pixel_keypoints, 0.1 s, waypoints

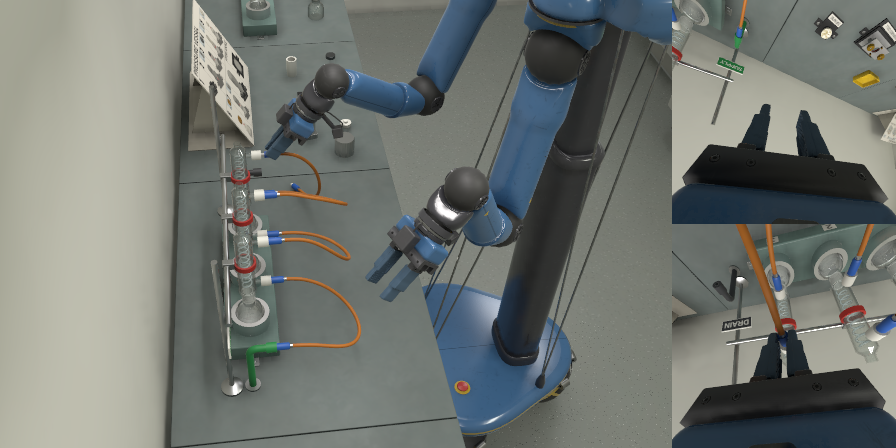R -145 -169 1748, -61 62 50, 13 69 -71, 13. L 81 107 1333, -62 74 24, 49 61 -62, 38. Base. Camera 2213, 1 -72 -70

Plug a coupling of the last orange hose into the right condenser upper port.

R463335500432385496433394502 L589514500 B500500500
